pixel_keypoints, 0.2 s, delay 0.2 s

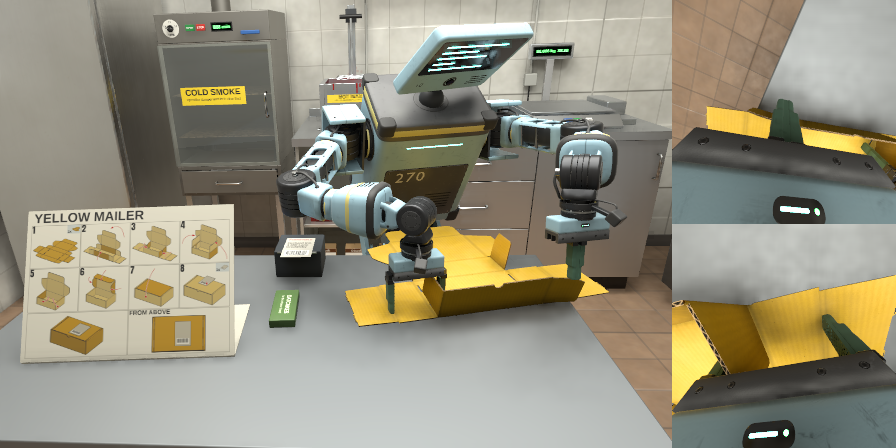R 177 178 1064, 4 94 34, -98 10 -15, 101. L 491 101 985, 5 97 23, -99 8 -14, 0. Base. Camera 583, -4 -93 -37

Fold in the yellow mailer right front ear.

R579554503601622505553631506 L740538530728617537740615538 B500500500
